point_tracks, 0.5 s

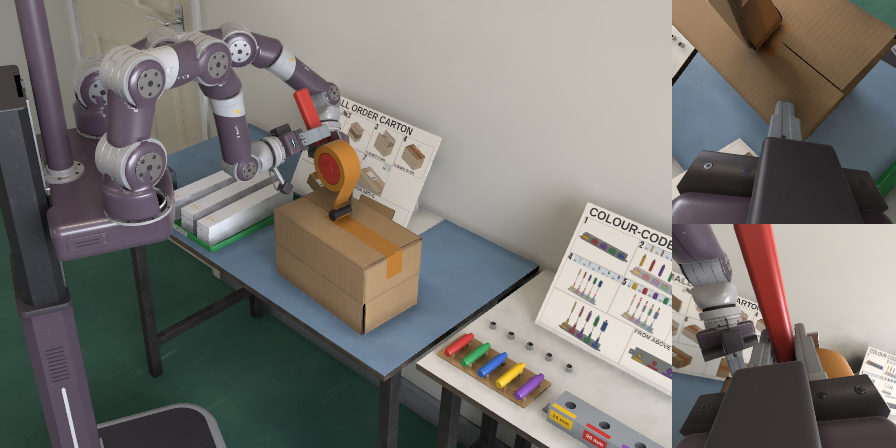R -37 -208 1962, 76 -35 55, 54 -14 -83, 26. L -9 -95 2095, 9 99 -13, -92 13 36, 0. Base. Camera 2014, 0 -84 -54
0: (277.1, 148.4, 1.896)
1: (313.6, 134.6, 1.981)
2: (324.1, 130.0, 1.943)
10: (327.1, 136.1, 2.110)
11: (327.7, 184.6, 2.099)
12: (335.2, 183.4, 2.092)
base: (0.000, 0.000, 0.000)

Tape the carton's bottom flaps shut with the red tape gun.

0: (259.2, 145.2, 1.953)
1: (298.3, 131.5, 2.028)
2: (302.0, 128.3, 2.011)
10: (326.9, 138.9, 2.113)
11: (327.2, 187.4, 2.102)
12: (334.8, 186.2, 2.095)
